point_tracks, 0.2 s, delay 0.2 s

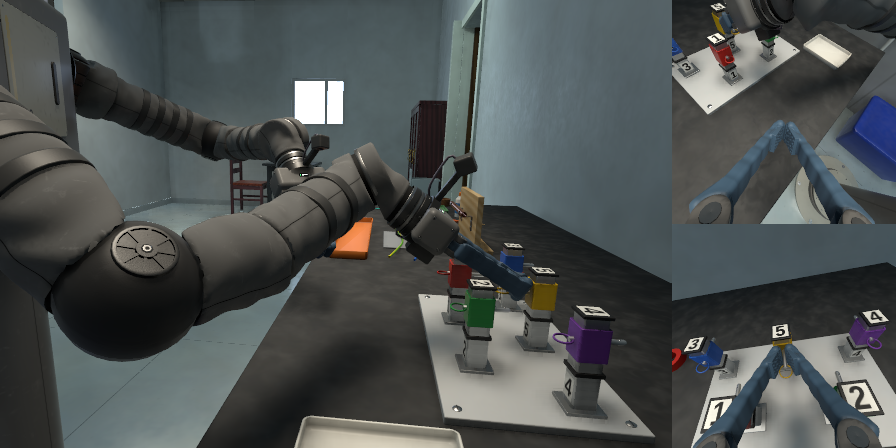R 243 82 566, 82 57 2, -11 19 -98, 4. L -20 41 702, 33 82 -47, -88 8 -48, 0. Camera 1103, 2 -98 -20
0: (442.4, 233.4, 0.563)
1: (512.3, 280.7, 0.578)
2: (518.0, 286.7, 0.554)
10: (302.0, 191.0, 0.758)
11: (317.5, 247.8, 0.697)
12: (328.1, 246.5, 0.707)

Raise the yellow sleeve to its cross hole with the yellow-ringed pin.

0: (442.7, 233.4, 0.563)
1: (510.1, 277.9, 0.589)
2: (521.1, 289.6, 0.543)
10: (302.0, 191.0, 0.758)
11: (317.2, 247.9, 0.697)
12: (328.5, 246.5, 0.707)
